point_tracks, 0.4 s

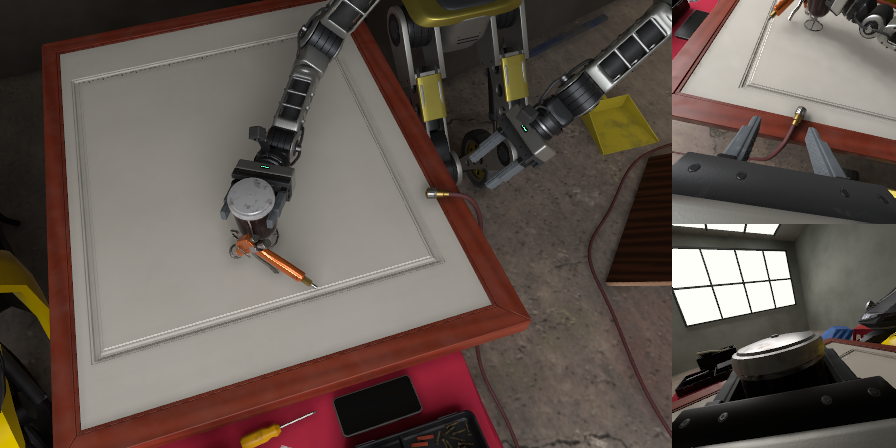R -157 -15 1010, -21 71 -67, -98 -18 12, 74. L 286 -106 1087, -67 58 47, -31 -79 54, 60. Camera 992, -1 -56 -83
0: (267.0, 171.2, 1.091)
1: (272.7, 219.4, 1.004)
2: (222.1, 210.2, 1.016)
10: (535.5, 126.9, 1.031)
11: (474.5, 153.1, 1.109)
12: (493.2, 183.7, 1.066)

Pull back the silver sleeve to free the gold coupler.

0: (267.4, 171.3, 1.094)
1: (281.0, 220.8, 1.006)
2: (215.1, 209.2, 1.022)
10: (535.5, 127.0, 1.031)
11: (474.5, 153.2, 1.109)
12: (493.1, 183.8, 1.066)
